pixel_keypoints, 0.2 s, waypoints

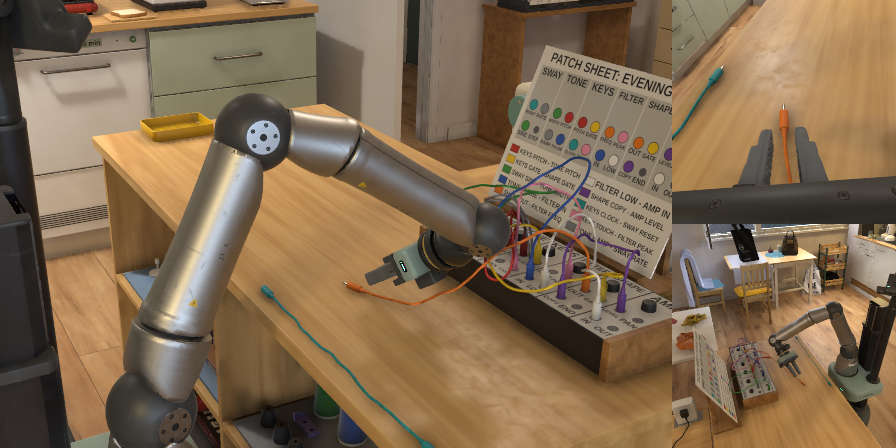R 69 80 1439, -62 32 72, 66 -29 70, 21. Base. Camera 677, 0 -92 -39

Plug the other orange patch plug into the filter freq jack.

R579545513521583513538571512 B500500500
